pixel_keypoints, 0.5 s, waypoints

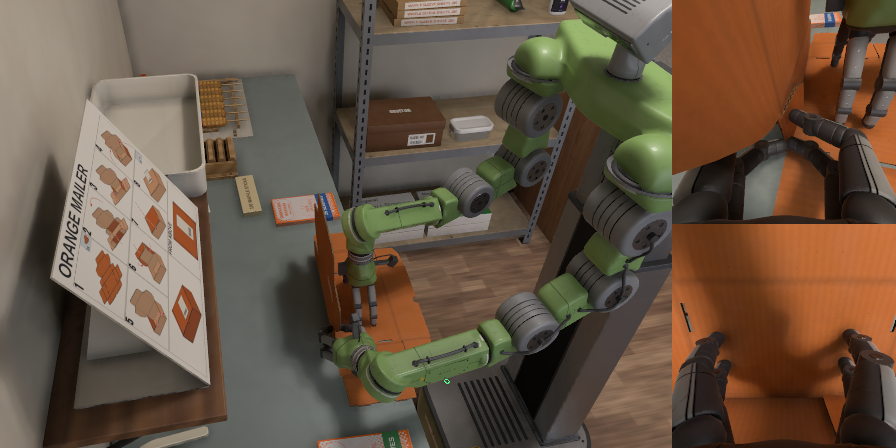R 58 189 1454, 1 75 66, 19 65 -74, 126, tips 19 -74 146, 18 73 146, -18 75 146, -18 -75 146. L -5 255 1335, -40 -14 90, 91 -13 39, 3, tips 18 12 140, 18 -7 139, -18 -3 137, -18 11 141. Base. Camera 1889, 3 -75 -66

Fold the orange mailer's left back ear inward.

R523564504517583503530648503t500500500i500501500m500495502r500513504 L521687508504659508492663505t500506505i500497504m500493507r500502503 B500500500
